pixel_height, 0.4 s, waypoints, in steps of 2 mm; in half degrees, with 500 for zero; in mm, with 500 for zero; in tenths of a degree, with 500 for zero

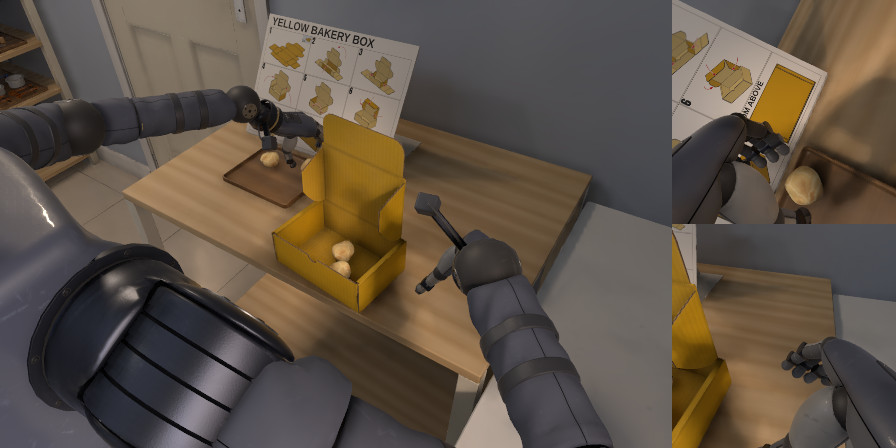R 136 590 555, -39 85 36, 69 2 72, 84, tips 14 -2 124, 21 96 125, 4 96 125, -12 97 122, -27 97 106. L -97 671 997, 5 97 24, -93 14 -35, 58, tips 15 -11 125, 21 -83 126, 4 -83 125, -12 -84 121, -27 -86 110. Base. Camera 1500, -3 66 75, 100 5 0

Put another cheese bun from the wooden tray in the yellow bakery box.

R441269455t500500500i500501500m500500500r500500500l500499500 L307166402500500499501t500500500i500500500m500500500r500500500 B500500501
